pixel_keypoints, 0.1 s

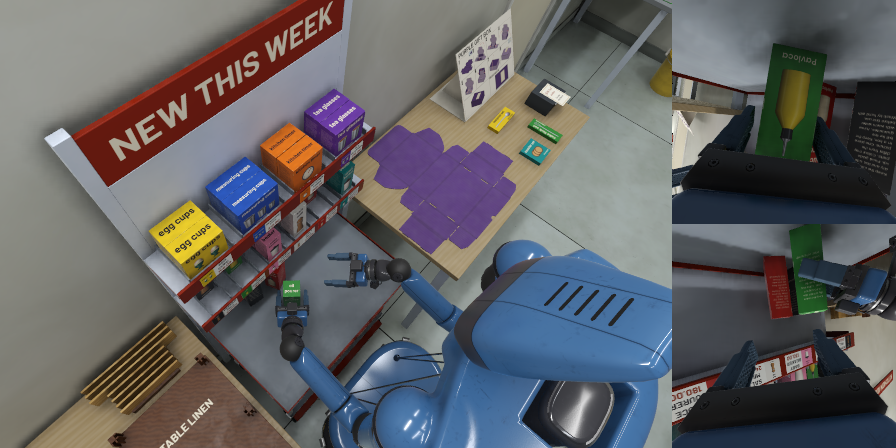R -19 149 1380, -96 3 29, -11 89 -45, 79. L -149 243 1455, -8 -58 81, -100 1 -9, 79. Base. Camera 2160, 7 -48 -87

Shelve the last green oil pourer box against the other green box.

L456643503444604503467603502 B500500500
